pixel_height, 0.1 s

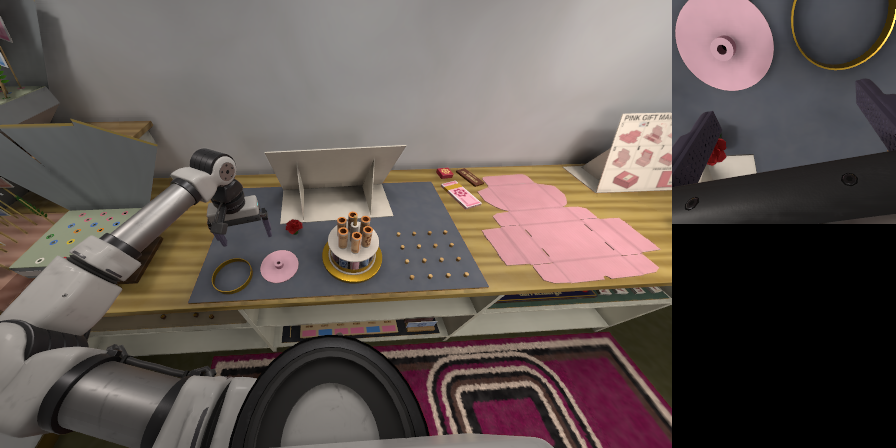R -247 484 389, 0 100 0, -96 0 -27, 110. Base. Head -3 48. Camera 616, 0 74 67, 100 0 0

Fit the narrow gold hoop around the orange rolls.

R231246107500496500500 B500500500
